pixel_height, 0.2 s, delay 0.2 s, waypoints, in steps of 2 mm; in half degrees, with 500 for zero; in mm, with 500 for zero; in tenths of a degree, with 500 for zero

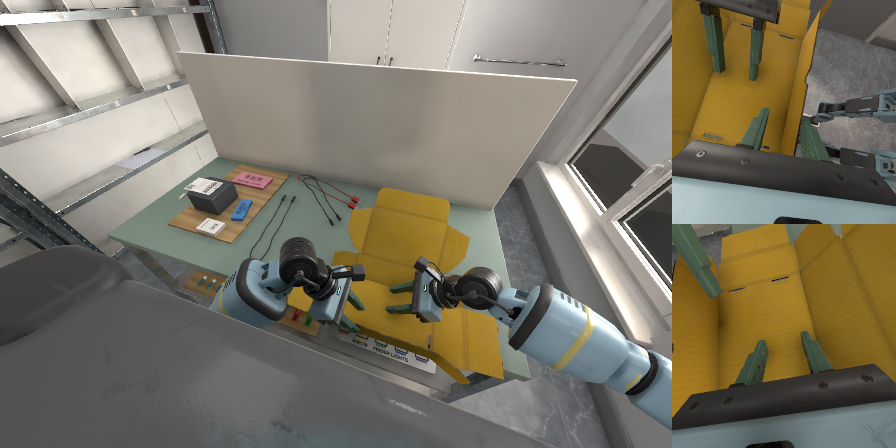R 150 557 270, -64 73 23, 33 -1 95, 47. L 46 514 208, 56 81 -17, -31 2 -95, 41. Base. Camera 1425, 0 71 70, 100 0 0

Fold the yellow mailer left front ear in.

R392301430500500499501 L335317454497500495500 B500500500
